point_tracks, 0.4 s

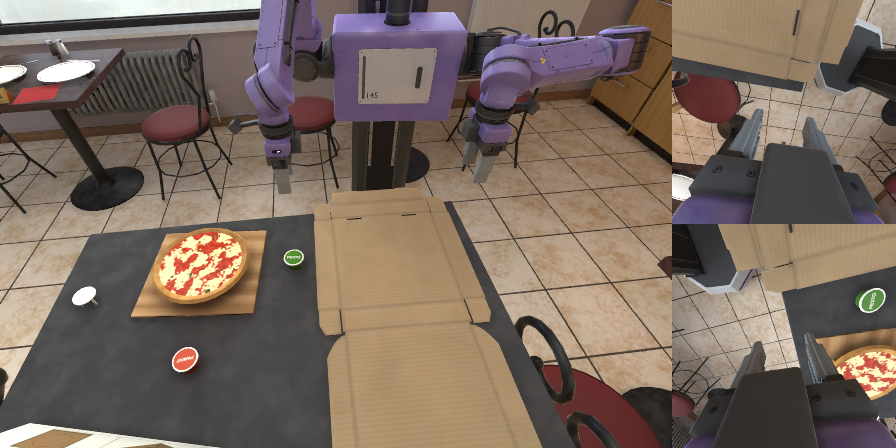R -117 -104 796, 3 69 72, 4 72 -69, 58. L 308 -125 767, 2 70 72, -9 -71 69, 58. Base. Camera 1455, -3 -69 -72
0: (276.6, 132.1, 0.709)
1: (285.3, 167.7, 0.823)
2: (283.3, 189.1, 0.769)
10: (489.8, 117.4, 0.681)
11: (467.4, 156.7, 0.794)
12: (480.2, 177.8, 0.740)
base: (0.000, 0.000, 0.000)

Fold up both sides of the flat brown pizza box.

0: (292.8, 148.2, 0.711)
1: (289.3, 186.2, 0.816)
2: (312.8, 199.6, 0.777)
10: (476.7, 136.7, 0.702)
11: (467.8, 175.5, 0.808)
12: (452.8, 191.6, 0.765)
